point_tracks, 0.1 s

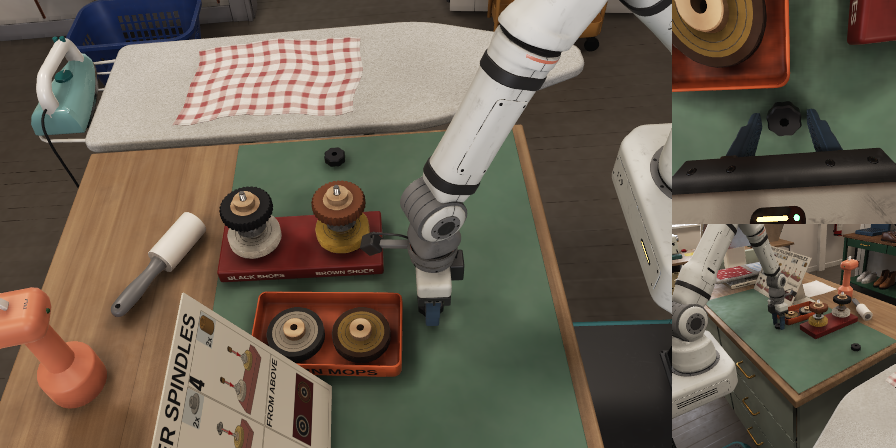R 149 122 1025, 10 64 76, 3 -77 64, 54. Base. Camera 903, -10 -64 -76
0: (431.2, 254.6, 0.933)
1: (431.6, 320.9, 1.002)
2: (428.7, 281.1, 1.049)
base: (0.000, 0.000, 0.000)

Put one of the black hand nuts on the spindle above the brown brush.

0: (431.2, 255.6, 0.935)
1: (431.6, 321.7, 1.003)
2: (428.6, 282.0, 1.050)
